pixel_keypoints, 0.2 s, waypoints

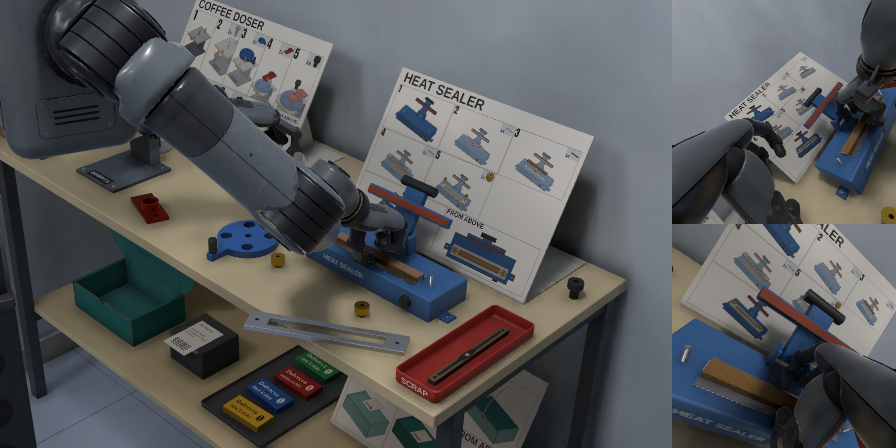R 74 58 1811, 6 83 56, 84 -35 42, 10, tips 17 29 107, 26 65 109, 6 45 63, -14 43 56. L -112 -112 1855, 28 79 55, -91 39 -10, 33, tips 17 -13 111, 27 -80 112, 6 -43 75, -13 -41 66. Base. Camera 1001, 2 -87 -50

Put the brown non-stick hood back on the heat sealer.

R537451493532545493549534494t500500500i500501500m500499502r500499502 L414327493420424492449405494t500500500i500500500m500500499r500500500 B500500500
